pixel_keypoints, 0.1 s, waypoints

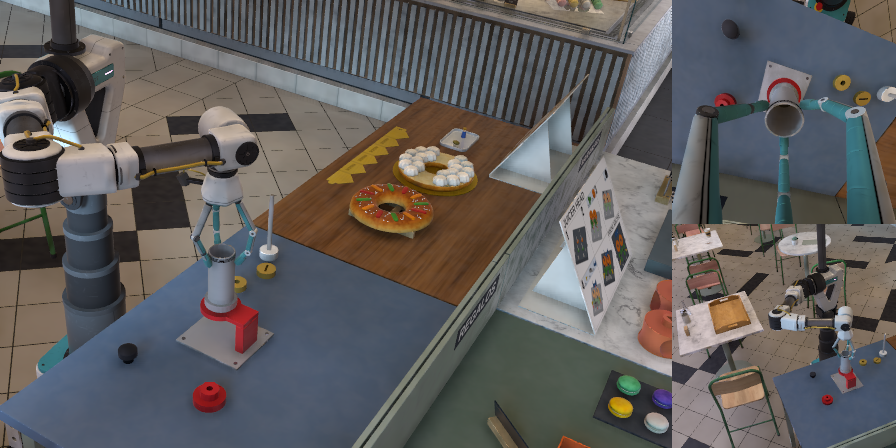R -239 69 1661, -9 84 53, 67 -34 66, 54, tips 0 -32 199, 29 17 199, -30 18 199. Base. Camera 1170, 9 -84 -53

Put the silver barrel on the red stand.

R386473500384564493387531506t500494500i504502500m497502500 B500500500
